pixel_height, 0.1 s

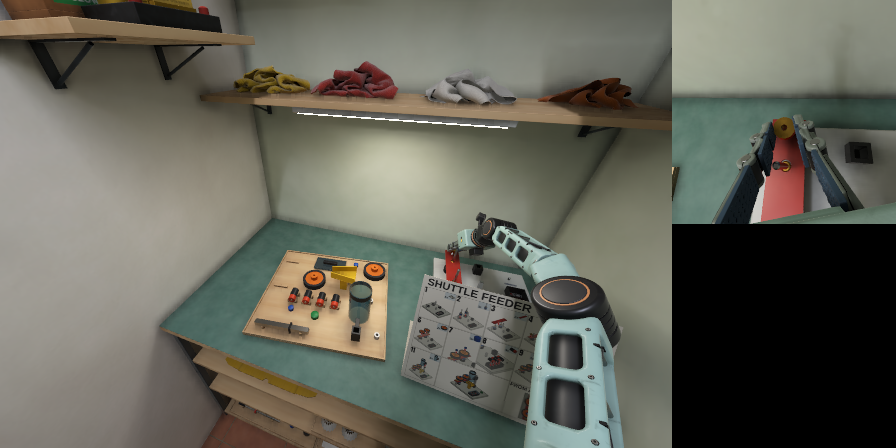R 479 634 766, 2 77 64, 100 1 -3, 27. Base. Camera 756, 0 56 83, 100 0 0

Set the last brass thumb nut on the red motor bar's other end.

R454249112500500500473 B500500500
